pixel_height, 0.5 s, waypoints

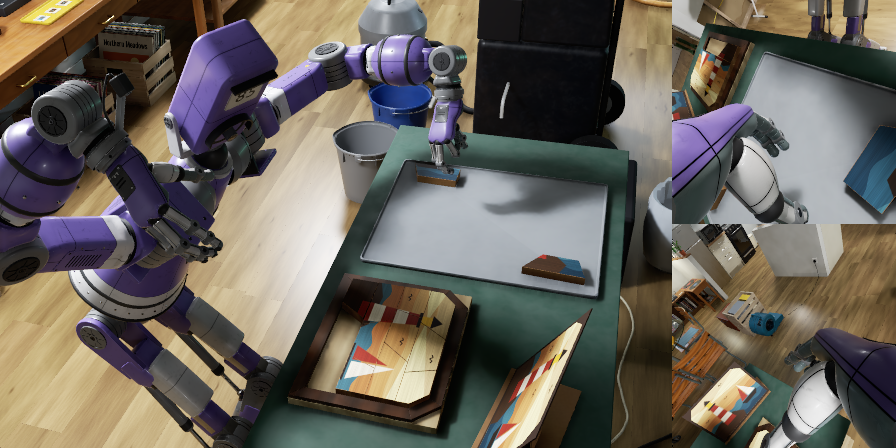R -201 648 925, 75 57 32, 13 35 -93, 96, tips 15 -12 123, 21 106 124, 4 106 125, -13 107 122. L 229 1033 1653, 43 90 7, 53 -32 79, 66, tips 15 -7 124, 24 -87 125, 6 -88 125, -10 -40 66. Base. Camera 1151, -3 59 81, 100 4 0

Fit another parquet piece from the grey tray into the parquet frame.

L443155076485472542501t500500500i500500500m500500500r500499499
